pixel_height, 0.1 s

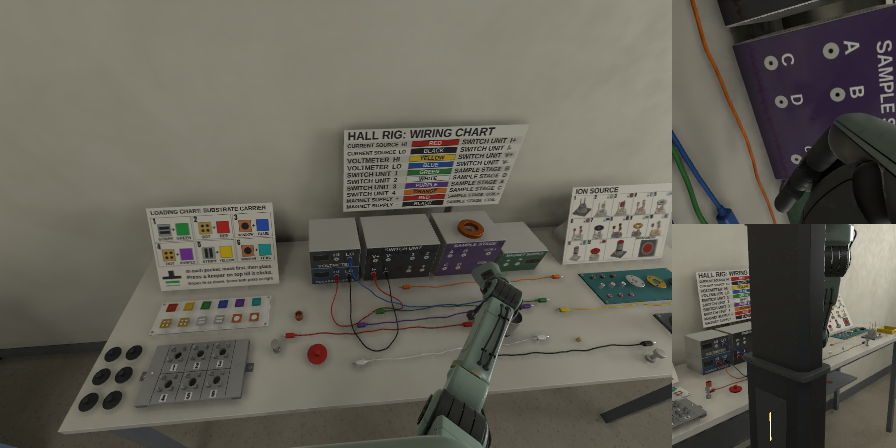R 526 775 534, 63 77 12, -15 -3 99, 9, tips 19 36 148, 21 77 150, 8 53 90, -13 48 79. Base. Head 86 42. Camera 841, 0 67 74, 100 0 0

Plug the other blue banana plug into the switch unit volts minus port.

R491290055501500500501t500501500i500499500m500500500r500500500 B500500500
